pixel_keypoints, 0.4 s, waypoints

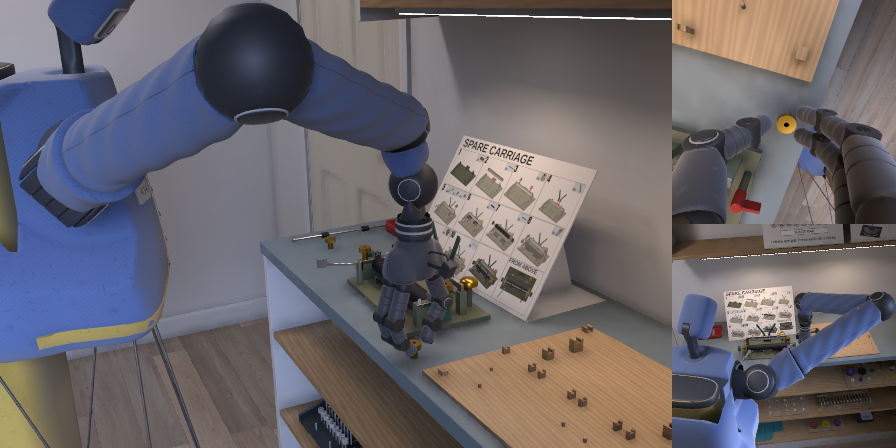R 133 188 1242, 5 95 31, -82 21 -54, 28, tips 0 -26 176, 15 24 178, -15 24 178. Base. Camera 597, -5 -95 -30

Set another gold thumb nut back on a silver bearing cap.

R576570501587663500568674502t500504500i500496500m500494500
